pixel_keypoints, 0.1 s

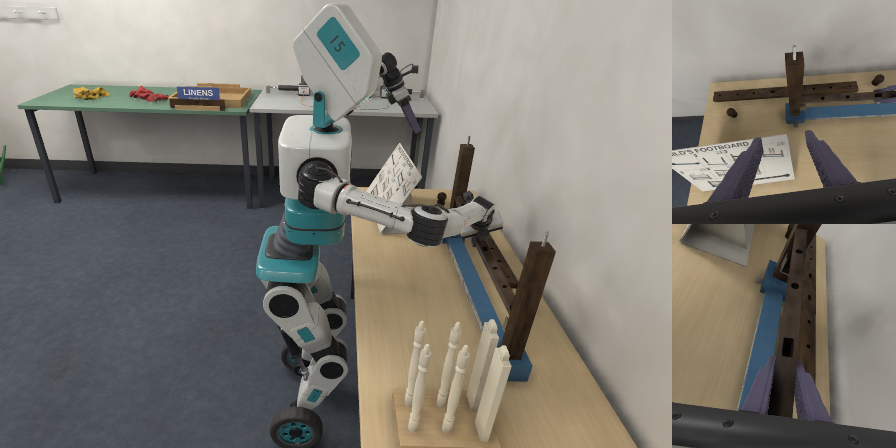R 490 60 1504, 26 40 88, 95 -26 -16, 26. L 297 -370 1662, 48 74 47, 9 49 -86, 65. Base. Camera 958, 3 -87 -49

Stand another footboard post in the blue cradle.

R641506501637527500643525503 L564312500 B500500500
